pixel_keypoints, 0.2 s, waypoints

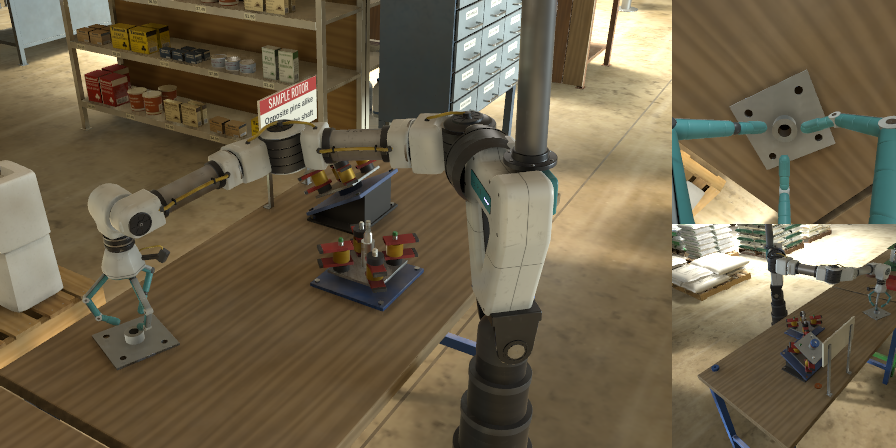R -428 223 1611, 1 88 48, -32 46 -83, 50, tips 0 -32 172, 27 16 171, -27 16 171. Base. Camera 988, -1 -88 -48

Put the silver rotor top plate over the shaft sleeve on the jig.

R293607512308664510293690513t500503496i497498496m503498496 B500500500
